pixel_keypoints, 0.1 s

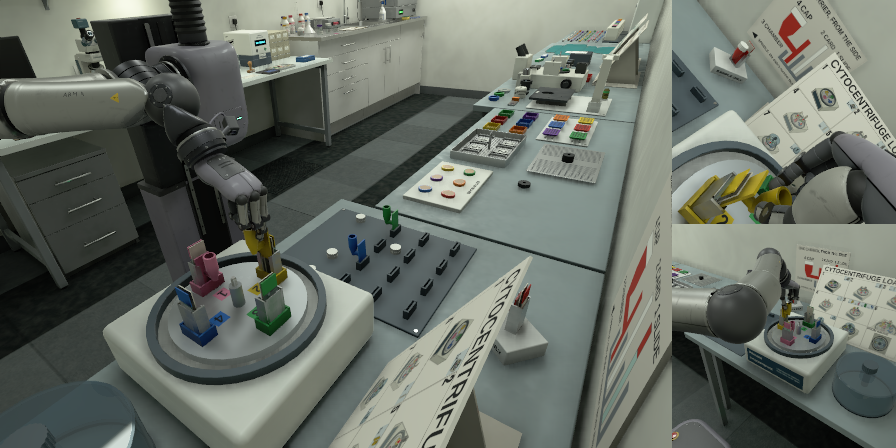R -118 10 546, 7 87 49, 80 25 -55, 5, tips 13 26 104, 14 50 106, 5 37 56, -8 35 50. Base. Camera 489, -5 -85 -52

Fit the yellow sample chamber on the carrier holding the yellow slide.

R403415526415528520424534526t501505499i501495499m500500500r500500500 B500500500
